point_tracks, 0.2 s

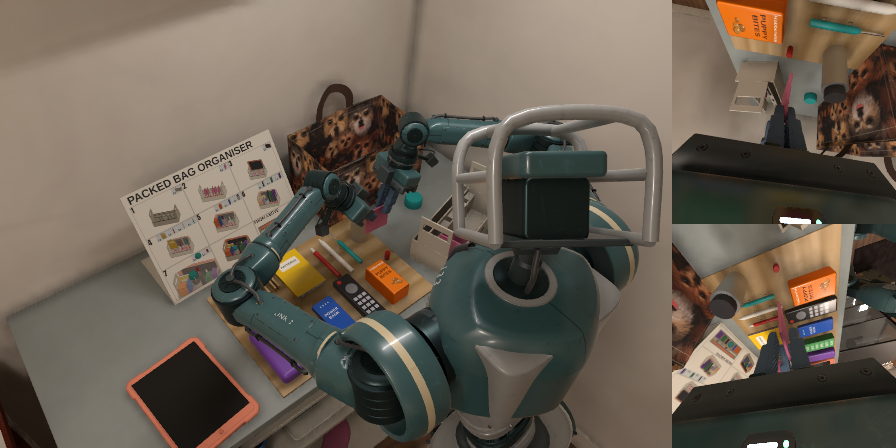R 115 -44 1275, -26 79 56, 56 60 -58, 16. L 82 -22 1267, 54 28 80, -55 -60 58, 3. Base. Camera 1102, 1 -70 -72
0: (398.9, 162.4, 1.207)
1: (378.0, 200.4, 1.285)
2: (387.1, 209.0, 1.264)
10: (342.8, 197.8, 1.171)
11: (366.3, 211.0, 1.273)
12: (371.9, 216.6, 1.260)
base: (0.000, 0.000, 0.000)

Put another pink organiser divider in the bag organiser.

0: (397.3, 166.3, 1.213)
1: (376.6, 204.0, 1.291)
2: (385.6, 212.6, 1.270)
10: (342.8, 197.8, 1.171)
11: (366.6, 211.3, 1.272)
12: (371.5, 216.2, 1.261)
